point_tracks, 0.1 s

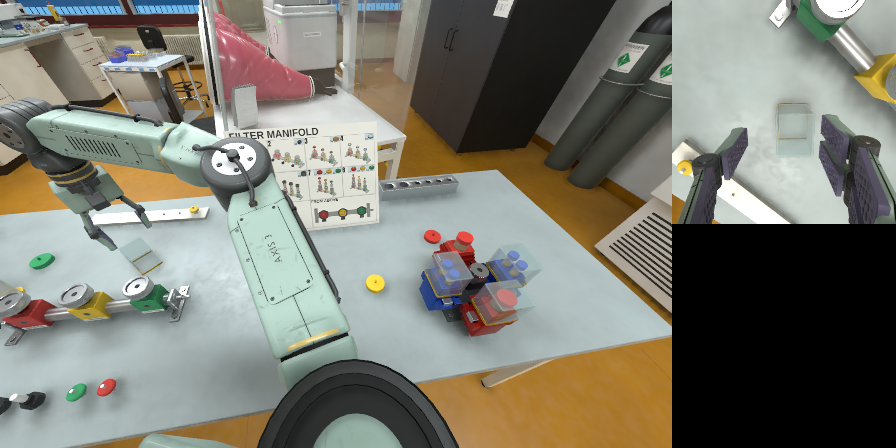R -488 16 557, 1 71 71, -64 55 -54, 67. Base. Head 11 46. Camera 548, 0 -70 -72
0: (87.8, 188.1, 0.472)
1: (145.9, 219.6, 0.580)
2: (104.2, 240.7, 0.533)
base: (0.000, 0.000, 0.000)
head: (0.201, 0.801)

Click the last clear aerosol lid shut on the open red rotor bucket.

0: (86.0, 197.4, 0.495)
1: (141.8, 225.5, 0.605)
2: (102.0, 246.7, 0.557)
